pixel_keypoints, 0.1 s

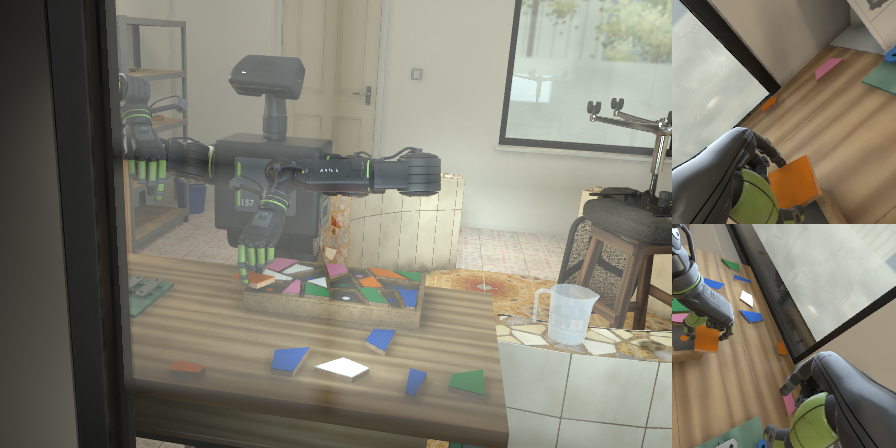R -374 -65 1304, -5 96 28, 51 26 -82, 24, tips 16 20 125, 15 73 126, 7 43 74, -10 41 66, -22 39 59. L -176 106 1330, -6 96 26, 31 -23 92, 30, tips 15 -16 124, 15 -78 125, 6 -44 63, -10 -41 57, -22 -41 52. Base. Camera 559, 5 -96 -28

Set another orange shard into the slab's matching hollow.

R317365500316448498321454502t500500500i500499500m500500500r500500500l500500501 L431491520432568516429575525t500488498i501512498m500499499r500500500l500499499 B500500500
